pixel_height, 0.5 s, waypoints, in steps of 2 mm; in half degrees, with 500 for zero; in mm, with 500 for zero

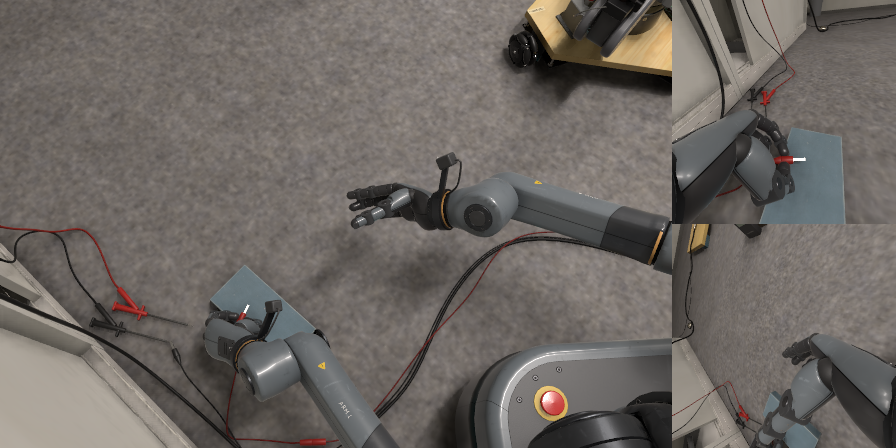R 49 878 375, -96 20 -22, 0 75 66, 96, tips 17 -13 122, 29 106 123, 6 107 125, -18 107 121. L -162 1029 220, 15 88 46, 99 -12 -10, 1, tips 17 -31 108, 25 -54 109, 6 -44 67, -13 -42 61. Camera 1074, 1 93 37, 100 -2 0

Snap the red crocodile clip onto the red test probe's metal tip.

R375218080503489477500t500500500i500500500m500500500r500500500 L218329022488464496499t500498499i500503498m500500500r500500500
